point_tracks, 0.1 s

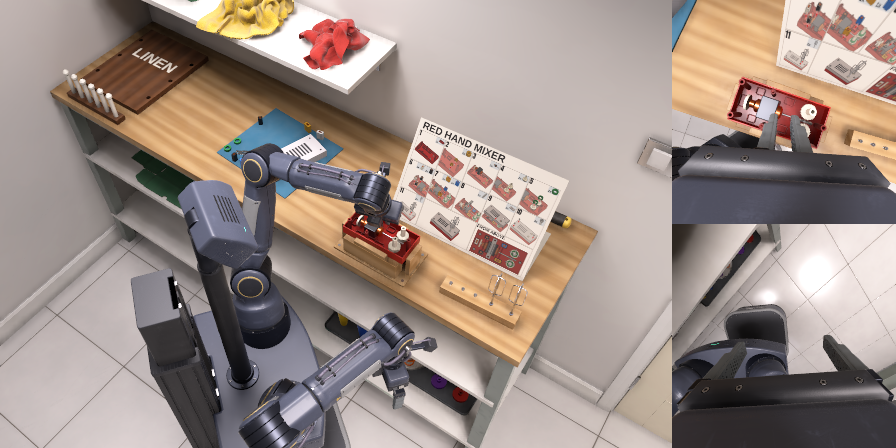R 121 363 1515, 2 61 79, 29 75 -59, 110. L 121 -15 1683, 17 26 95, 93 28 -24, 18. Base. Camera 1484, -2 -62 -79
0: (389.7, 356.1, 1.420)
1: (378.2, 355.2, 1.553)
2: (397.1, 405.4, 1.476)
10: (376.8, 204.0, 1.569)
11: (389.0, 219.3, 1.678)
12: (375.0, 215.3, 1.688)
base: (0.000, 0.000, 0.000)

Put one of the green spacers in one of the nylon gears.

0: (389.6, 356.1, 1.420)
1: (378.1, 355.2, 1.553)
2: (397.0, 405.4, 1.476)
10: (359.9, 188.8, 1.592)
11: (372.6, 206.4, 1.701)
12: (359.0, 202.3, 1.710)
